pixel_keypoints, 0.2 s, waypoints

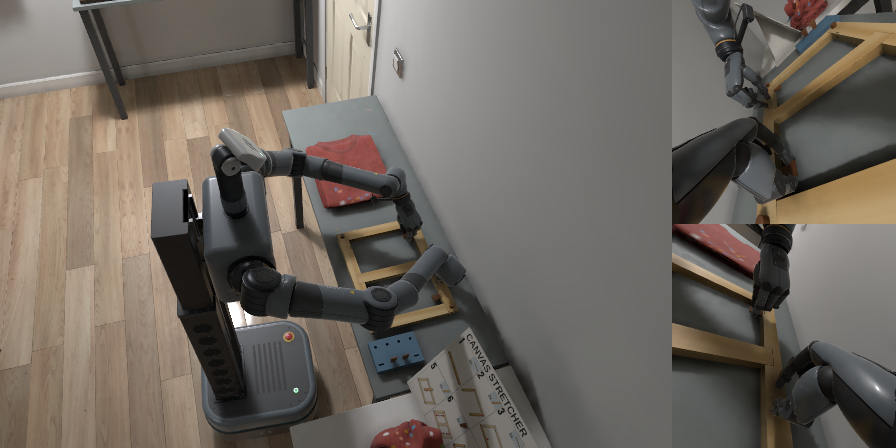R 349 174 1813, -1 60 80, 25 -77 59, 5, tips 17 31 124, 25 61 125, 6 44 75, -13 40 67. L 256 38 1936, 10 58 81, -50 -67 54, 6, tips 17 -31 124, 25 -60 125, 6 -45 63, -14 -43 56. Base. Camera 1575, 2 -61 -79

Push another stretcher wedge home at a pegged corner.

R608547502601579504601574500t500501500i499500500m500500500r500500500 L571485501570512499572516503t503489497i499511496m500500500r500500500 B500500500
